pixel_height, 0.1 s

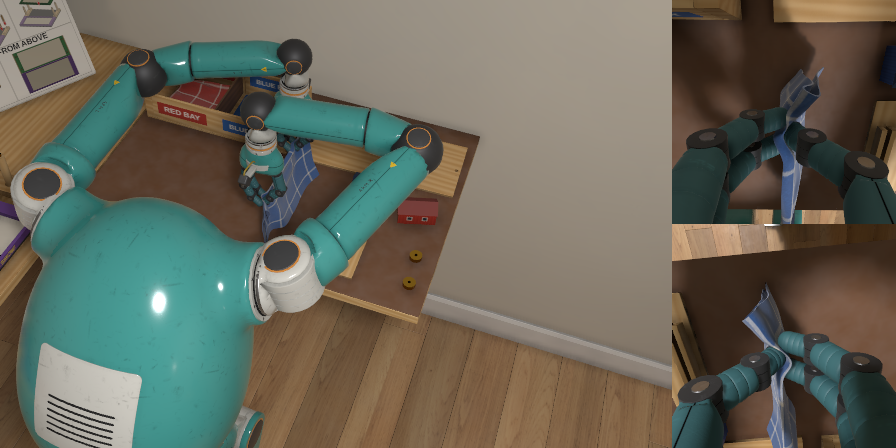R -100 1218 1126, 0 100 0, -93 0 36, 0, tips 0 -7 145, 12 4 146, -12 4 146. L -43 1219 1289, 0 100 -1, 93 0 -36, 0, tips 0 6 145, 12 -4 146, -12 -6 146. Base. Camera 1349, 3 75 66, 100 -4 0

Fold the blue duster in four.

R249199108500500500501t500527483i500479488m500479488 L280146108500500500501t500473483i500521488m500521488
